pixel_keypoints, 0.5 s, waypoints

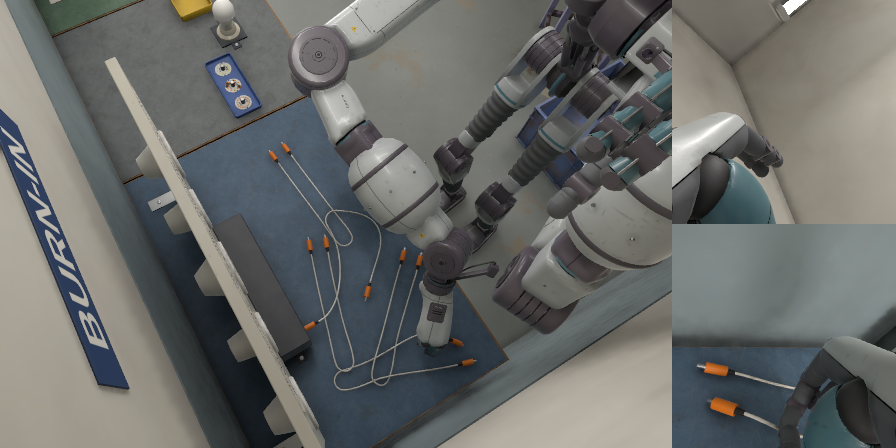R 210 245 1184, -1 36 93, -24 90 -35, 0, tips 24 52 134, 28 67 136, 9 55 79. L 198 -34 418, -80 60 4, 20 21 96, 119, tips 21 14 152, 30 -130 154, 6 -130 154. Base. Camera 2021, 2 -35 -94

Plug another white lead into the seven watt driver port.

R586563505580580504575590505t505527481i506475482m500501500 L861299501725467501769392501t500500500i500500500m500500500 B500500500
